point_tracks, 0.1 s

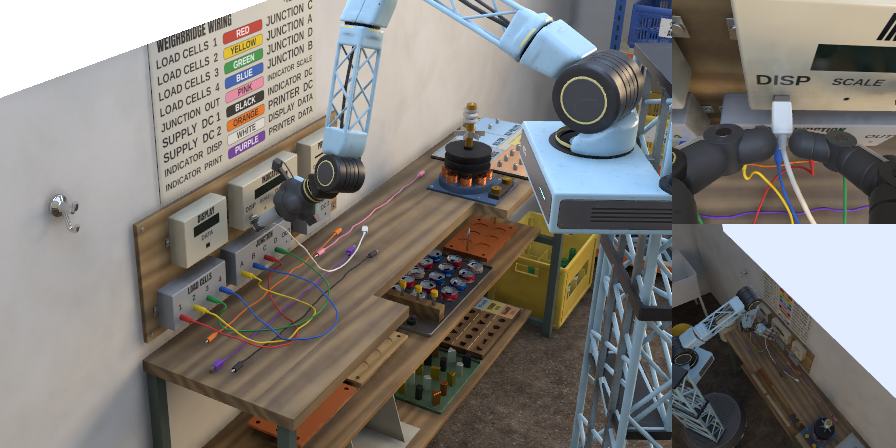R -166 -9 2272, -63 35 69, 57 -40 72, 8, tips 0 -18 158, 30 94 176, 0 14 161, -30 95 176. Base. Camera 2041, 1 -89 -45
0: (294.4, 200.0, 2.189)
1: (259.6, 221.3, 2.262)
2: (267.0, 216.5, 2.282)
3: (0.000, -0.018, 0.158)
4: (0.030, 0.094, 0.176)
5: (0.000, 0.014, 0.161)
6: (-0.030, 0.095, 0.176)
base: (0.000, 0.000, 0.000)

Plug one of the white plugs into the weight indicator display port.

0: (299.5, 208.9, 2.195)
1: (260.3, 221.0, 2.266)
2: (265.5, 217.6, 2.281)
3: (0.000, 0.004, 0.145)
5: (0.000, -0.020, 0.134)
